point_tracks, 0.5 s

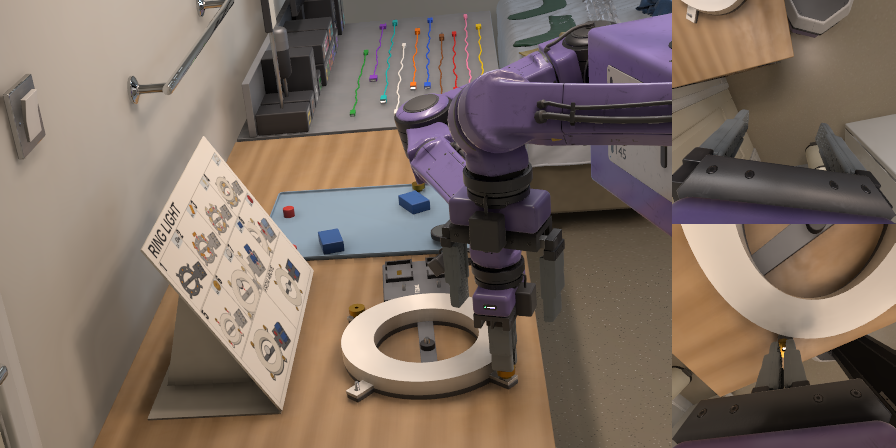R 231 184 1534, 12 90 42, 38 -43 82, 9. L 180 80 1195, 11 90 41, 87 11 -48, 94. Base. Camera 868, -12 -90 -41
0: (498.0, 280.3, 1.484)
1: (500.6, 363.0, 1.522)
2: (506.0, 352.0, 1.546)
10: (497.9, 195.3, 1.145)
11: (555.5, 305.8, 1.168)
12: (454.7, 290.7, 1.222)
base: (0.000, 0.000, 0.000)

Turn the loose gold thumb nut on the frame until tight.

0: (498.1, 280.4, 1.484)
1: (511.8, 360.9, 1.524)
2: (494.7, 354.3, 1.544)
10: (497.9, 195.7, 1.146)
11: (555.6, 306.1, 1.168)
12: (454.8, 291.0, 1.222)
